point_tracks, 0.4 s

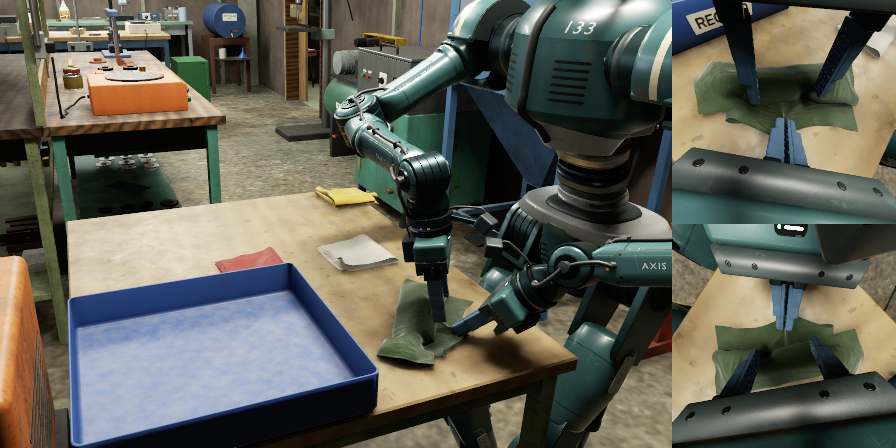R 164 122 958, 17 93 33, -21 36 -91, 69. L 199 161 955, -62 50 61, 53 -30 79, 3. Base. Camera 518, 2 -93 -37
0: (430.4, 230.1, 0.918)
1: (441.0, 287.6, 0.998)
2: (437.6, 314.9, 0.917)
10: (523.6, 292.2, 0.882)
11: (464.7, 322.5, 0.964)
12: (459.4, 328.7, 0.946)
base: (0.000, 0.000, 0.000)

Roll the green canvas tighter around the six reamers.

0: (435.0, 244.0, 0.923)
1: (448.3, 301.0, 0.998)
2: (446.3, 326.6, 0.924)
10: (523.8, 292.3, 0.882)
11: (465.2, 322.4, 0.964)
12: (459.4, 329.2, 0.945)
